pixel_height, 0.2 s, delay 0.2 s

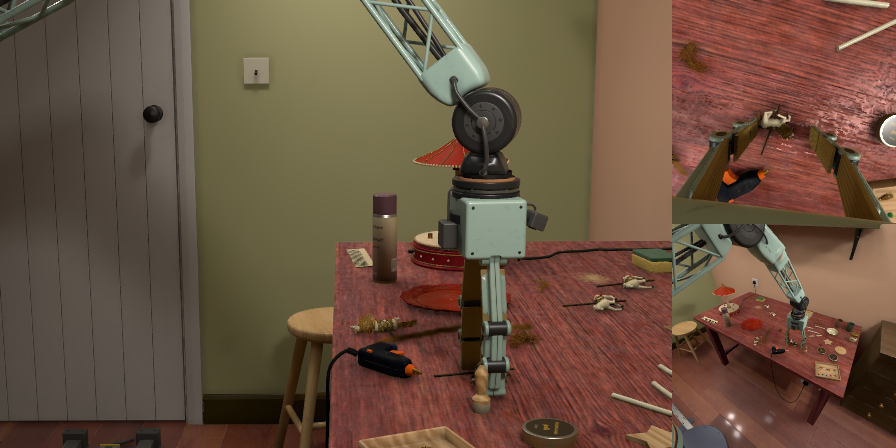R 197 432 1304, 0 100 0, 10 0 -99, 100. Camera 457, 0 17 98, 100 1 0

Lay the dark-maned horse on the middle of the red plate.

R461363026500520500500
